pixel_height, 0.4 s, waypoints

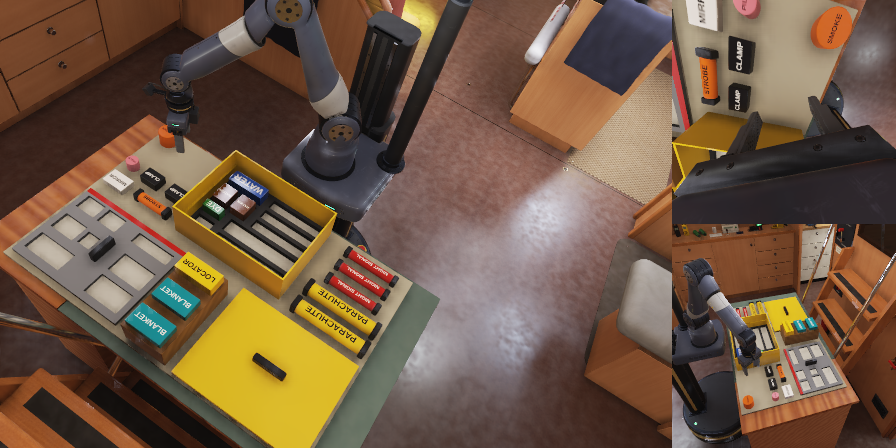R -226 1040 950, 1 100 0, 2 0 100, 67. Base. Camera 1191, 16 81 56, 98 -19 0

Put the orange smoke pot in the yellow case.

R168121125500474500500 B500500500
